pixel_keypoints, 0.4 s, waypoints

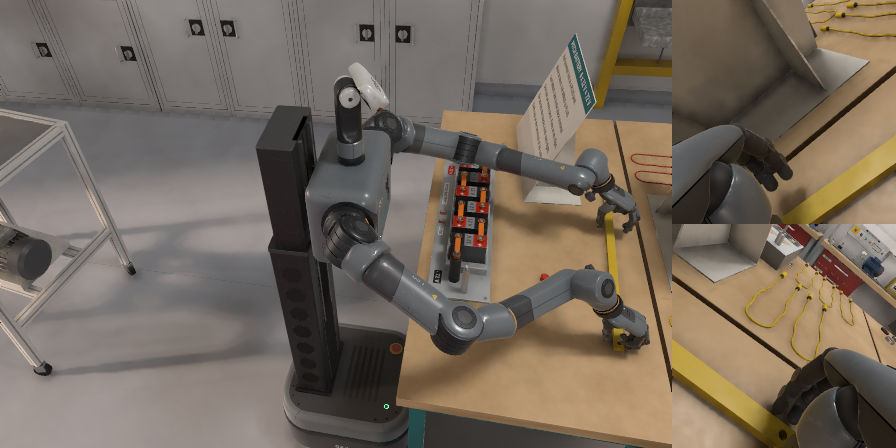R 699 283 1393, 7 72 69, 96 14 -24, 31, tips 17 22 124, 25 68 125, 6 70 124, -13 40 67. L 807 3 1646, 7 73 68, -96 -13 24, 52, tips 17 -13 124, 27 -81 125, 6 -81 124, -13 -40 67. Base. Camera 1229, -7 -73 -68

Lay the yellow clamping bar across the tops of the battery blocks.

R794628503772670502788675504t500508500i500496500m500492500r500500500 L786453500759498501790503499t500500500i500499500m500500500r500500499 B500500500
